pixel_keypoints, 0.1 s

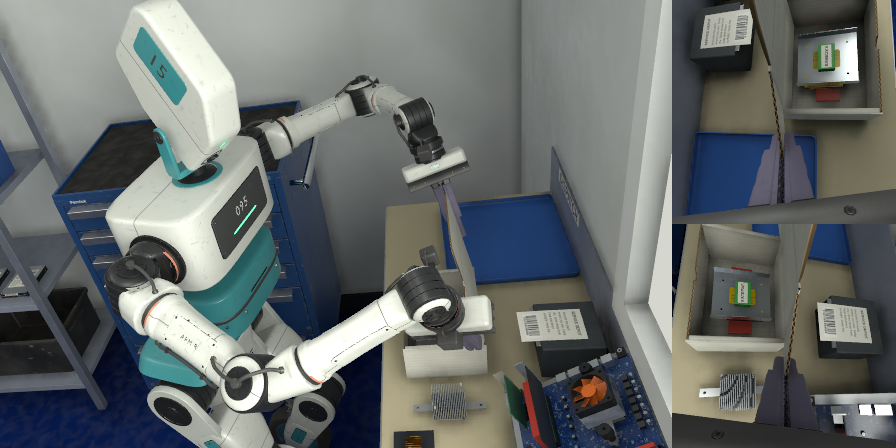R 233 200 1068, 43 40 81, 90 -15 -41, 2. L 257 16 1320, 37 91 20, -93 35 13, 3. Base. Camera 946, -17 -81 -57

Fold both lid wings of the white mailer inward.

R614643500629673499639673500 L601431500616512500624508500 B500500500
